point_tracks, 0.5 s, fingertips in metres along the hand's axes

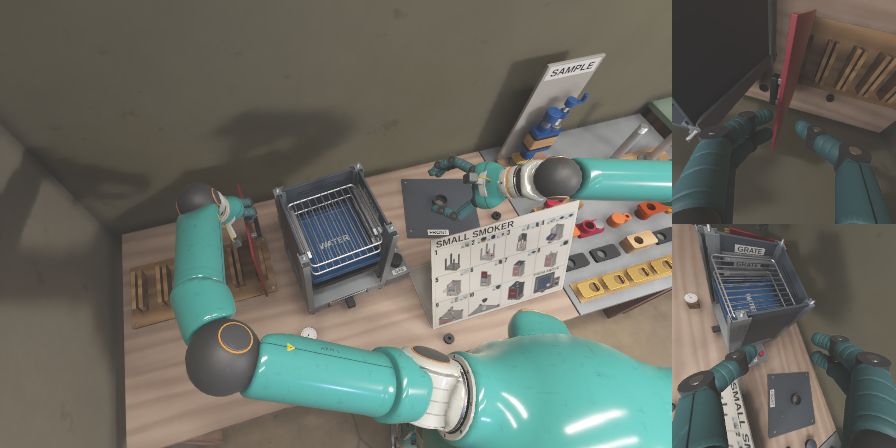R 217 -71 841, -66 2 75, 3 -100 6, 60, tips 0 -39 146, 12 38 146, -12 38 147. L -233 -14 930, 4 9 99, -90 43 -1, 24, tips 0 21 146, 12 -20 147, -12 -20 147. Base. Camera 1109, 1 -51 -86
0: (491.1, 184.0, 0.751)
1: (436.9, 208.2, 0.839)
2: (437.3, 171.0, 0.843)
3 thumb: (0.000, -0.039, 0.146)
4 index: (0.012, 0.038, 0.146)
5 middle: (-0.012, 0.038, 0.147)
10: (219.2, 210.5, 0.811)
11: (227.7, 221.0, 0.930)
12: (244.5, 213.0, 0.930)
13 thumb: (0.000, 0.021, 0.146)
14 index: (0.012, -0.020, 0.147)
15 middle: (-0.012, -0.020, 0.147)
base: (0.000, 0.000, 0.000)

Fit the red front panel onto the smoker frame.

0: (491.1, 183.8, 0.750)
1: (436.8, 208.1, 0.838)
2: (437.3, 170.8, 0.843)
10: (234.0, 194.7, 0.822)
11: (232.5, 214.1, 0.934)
12: (251.0, 209.9, 0.941)
